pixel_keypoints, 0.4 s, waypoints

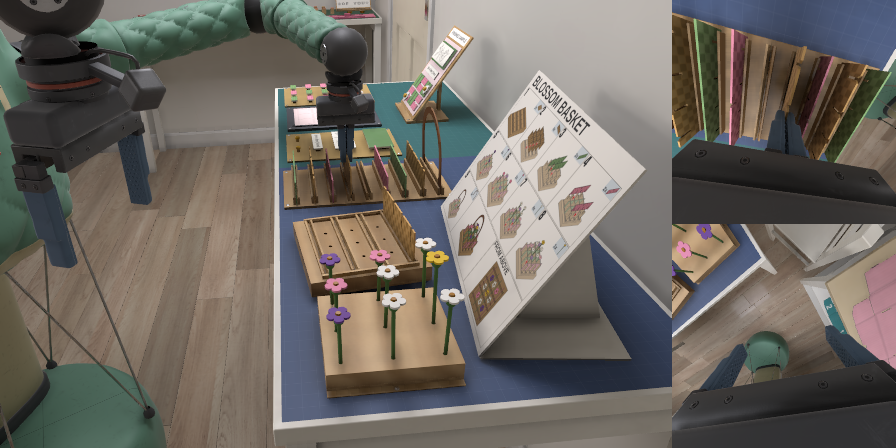R -217 -4 535, 3 87 49, -26 47 -84, 110. L 21 -141 1173, 3 87 48, -100 7 -7, 1. Camera 516, -3 -87 -48

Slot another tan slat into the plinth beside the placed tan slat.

R236304499307448499223546500 L513296433510389436517388436
